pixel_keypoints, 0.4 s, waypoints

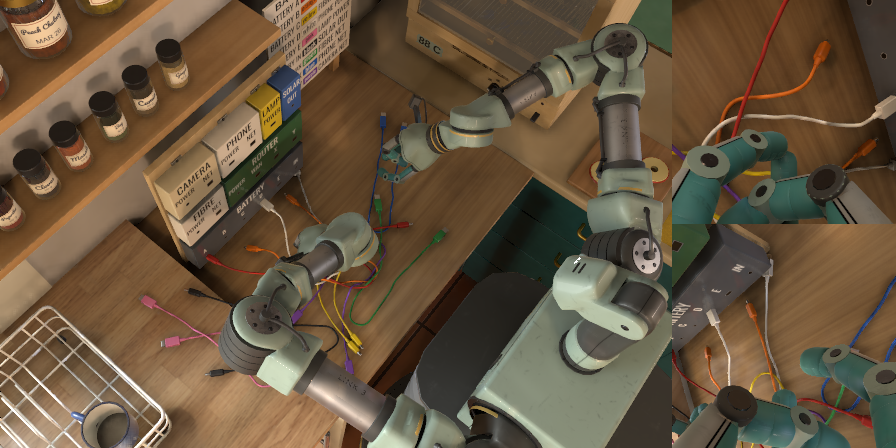R 96 -132 1372, -64 20 74, 73 47 50, 31, tips 0 28 103, 18 10 147, -18 11 147. L -74 61 1360, -43 14 89, -71 -66 -24, 13, tips 0 -29 102, 7 -2 146, -7 -4 146. Base. Camera 1333, 2 -45 -89

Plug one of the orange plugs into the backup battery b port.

R587380500537396502552413499t500500499i500500500m501501500 L455554525428539521435553522t500501498i498498499m502501499 B500500500
